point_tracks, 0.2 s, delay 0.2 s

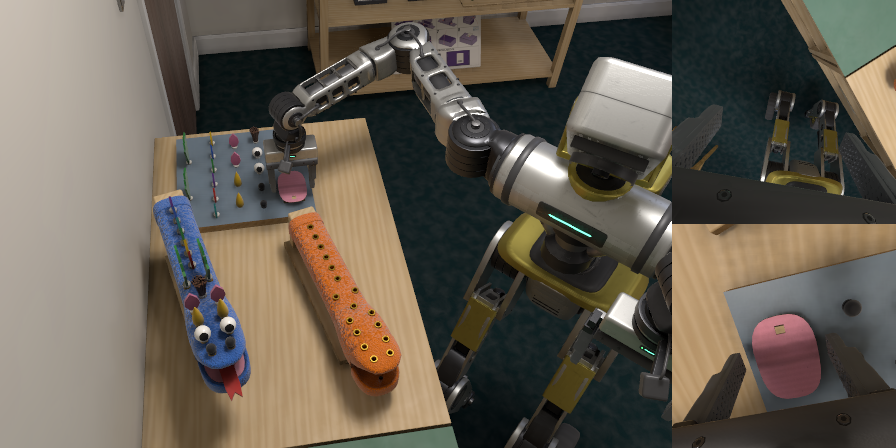R -98 -91 1459, 0 65 76, -99 12 -11, 76. L 360 196 807, -1 65 76, -78 -48 41, 110. Base. Camera 1107, 1 -65 -76
0: (289.0, 142.9, 1.368)
1: (312.7, 180.2, 1.464)
2: (270.5, 185.2, 1.453)
10: (660.1, 328.8, 0.717)
11: (574.6, 350.4, 0.834)
12: (674.3, 410.8, 0.781)
base: (0.000, 0.000, 0.000)

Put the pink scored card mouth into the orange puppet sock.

0: (289.5, 149.3, 1.382)
1: (312.8, 185.9, 1.478)
2: (271.0, 190.8, 1.468)
10: (660.1, 329.1, 0.717)
11: (574.7, 350.6, 0.834)
12: (674.4, 411.1, 0.781)
